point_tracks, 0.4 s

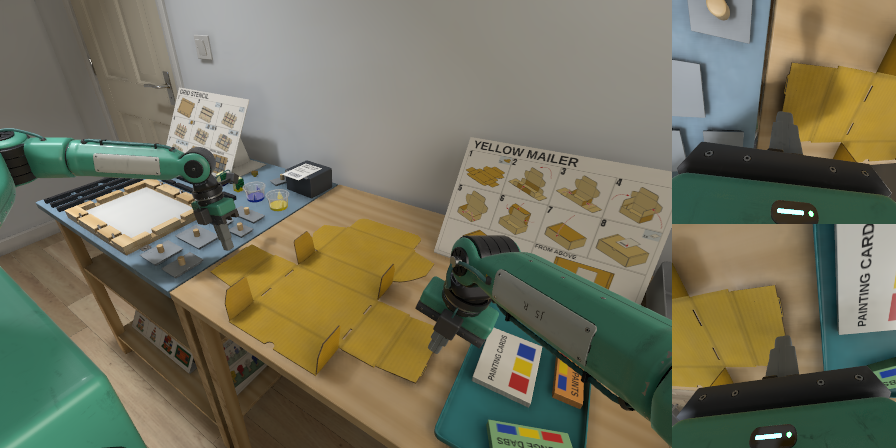R 176 210 629, -15 77 63, 80 46 -37, 0. L -271 52 898, 20 89 41, 80 9 -60, 0. Base. Camera 562, -2 -85 -53
0: (460.6, 299.9, 0.554)
1: (430.3, 339.8, 0.633)
2: (440.7, 346.5, 0.626)
10: (210.0, 199.6, 0.849)
11: (229.1, 244.2, 0.892)
12: (224.2, 243.2, 0.904)
base: (0.000, 0.000, 0.000)

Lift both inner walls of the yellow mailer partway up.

0: (461.9, 308.9, 0.561)
1: (428.5, 344.6, 0.642)
2: (438.5, 351.7, 0.635)
10: (210.4, 205.4, 0.860)
11: (230.9, 249.2, 0.898)
12: (226.1, 248.6, 0.911)
